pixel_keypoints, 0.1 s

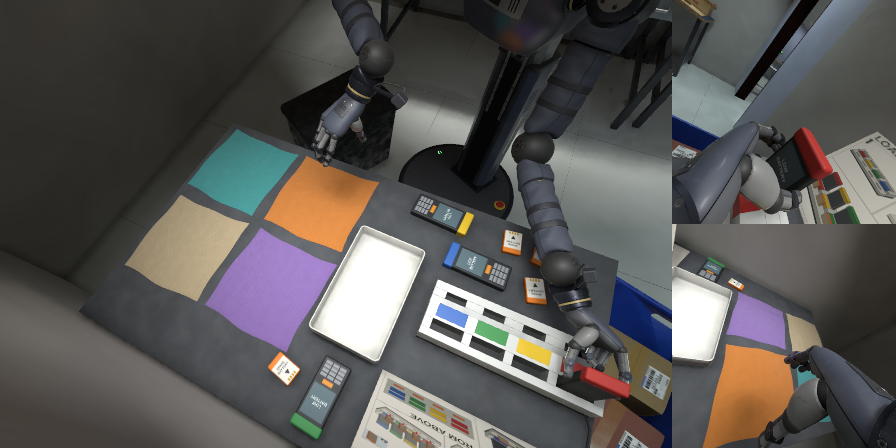R 20 -183 886, 6 48 88, -82 53 -23, 96, tips 15 -12 123, 21 106 124, 4 106 125, -13 107 122, -28 104 102. L 488 300 685, -43 88 -22, -89 -37 27, 63, tips 13 -8 124, 24 -86 126, 6 -86 125, -10 -43 56, -22 -42 51. Base. Camera 891, -6 -48 -88

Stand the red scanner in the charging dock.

R505334500526371500488405500 L771644496736719493774746498t499478498i500506500m500514498r500500500l500500500 B500500500
